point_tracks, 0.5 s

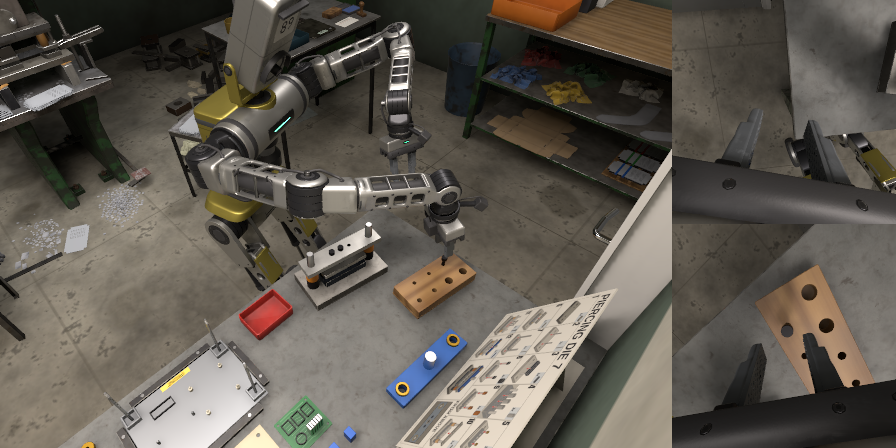R 269 53 1075, 19 63 75, 31 69 -65, 39. L 191 -139 1213, 15 82 55, -89 35 -28, 43. Base. Camera 935, -3 -69 -73
0: (442.9, 213.1, 0.985)
1: (437.4, 235.9, 1.094)
2: (448.6, 252.8, 1.056)
10: (399.9, 133.7, 1.147)
11: (393.2, 177.2, 1.204)
12: (412.2, 170.1, 1.221)
base: (0.000, 0.000, 0.000)

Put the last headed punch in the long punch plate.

0: (445.1, 218.9, 0.998)
1: (439.9, 241.0, 1.107)
2: (450.9, 257.9, 1.068)
10: (399.9, 133.6, 1.147)
11: (393.2, 177.2, 1.204)
12: (412.1, 170.1, 1.221)
